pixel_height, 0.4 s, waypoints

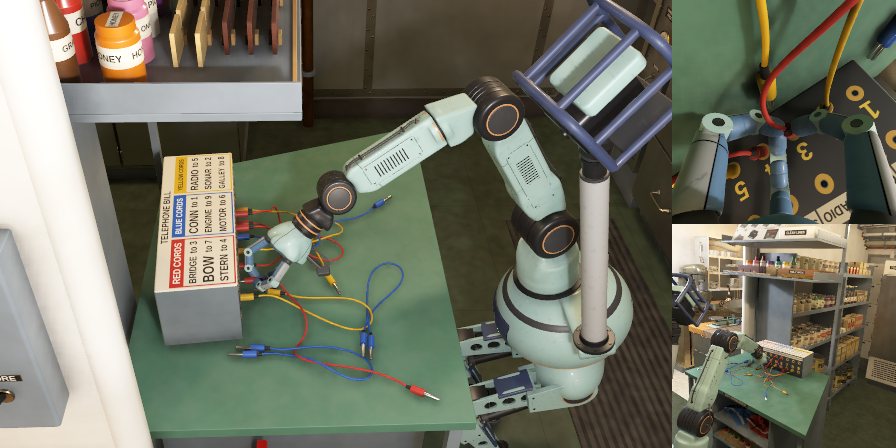R -149 1079 1071, -66 68 -34, -45 -71 -55, 5, tips 0 -8 130, 11 11 132, -9 -2 130. Base. Camera 1112, 1 65 76, 100 -2 0

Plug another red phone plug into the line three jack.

R242282032499501504495t500511492i483485485m515499489 B500500500
